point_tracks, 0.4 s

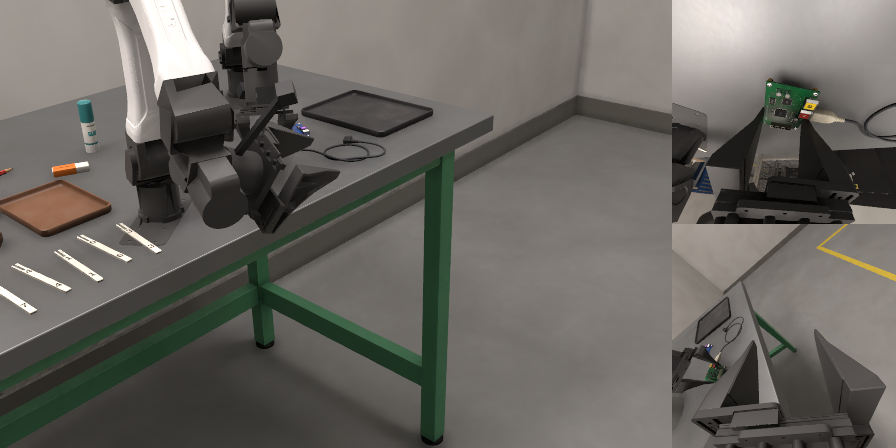R -24 -91 1049, 74 10 66, 47 63 -62, 75. L -123 -121 1343, 7 99 14, 98 -10 19, 49. Camera 1375, -4 -89 -46
0: (244.9, 140.9, 0.970)
1: (302.0, 136.2, 1.078)
2: (333.8, 176.6, 1.020)
10: (257.8, 83.5, 1.325)
11: (283.4, 151.9, 1.349)
12: (244.1, 155.2, 1.336)

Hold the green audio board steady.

10: (259.5, 87.9, 1.327)
11: (282.6, 156.2, 1.351)
12: (249.1, 159.3, 1.338)
